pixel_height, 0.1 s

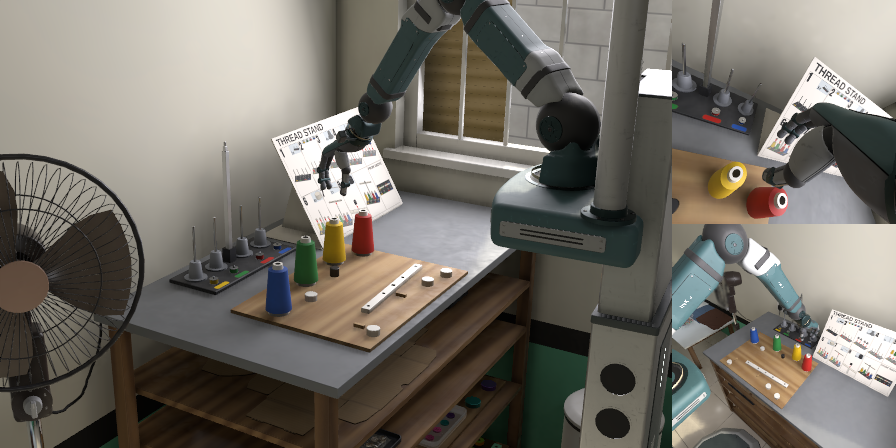R -2 663 2096, -5 100 -7, -60 3 80, 51, tips 15 14 124, 24 80 126, 6 80 125. Base. Camera 846, 0 34 94, 100 0 0

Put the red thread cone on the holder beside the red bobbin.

R353193162505499496500i500500500m500500500 B500500500
